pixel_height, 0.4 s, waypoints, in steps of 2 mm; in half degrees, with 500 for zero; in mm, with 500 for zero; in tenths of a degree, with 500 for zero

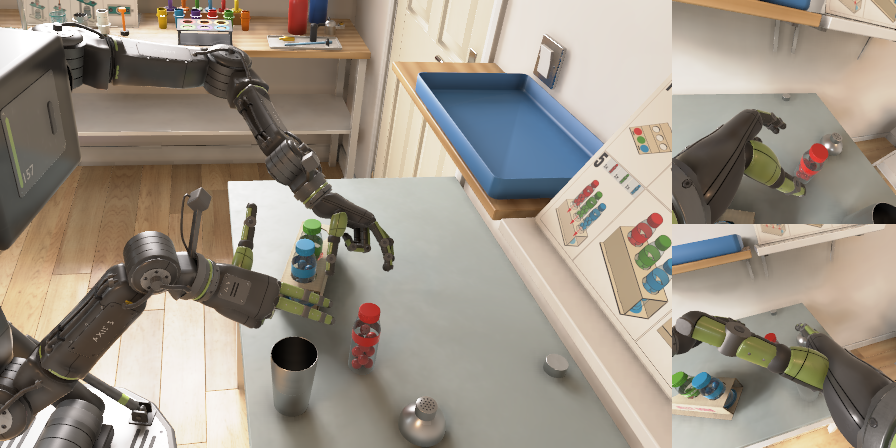R -46 654 736, 24 71 66, 94 0 -35, 96, tips 123 4 33, 26 143 97, 4 153 102, -10 38 59, -27 36 54. L 99 682 854, 17 71 -69, -97 0 -23, 90, tips 15 6 125, 24 -99 125, 6 -99 125, -10 -40 66, -21 -39 60. Base. Camera 1610, 5 57 82, 100 -9 0

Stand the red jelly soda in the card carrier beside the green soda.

R270292478t500500500i499500500r500500500l500500500 L363273461500503500499t500500500i500500500m500500500r500500500l499500499 B500500500
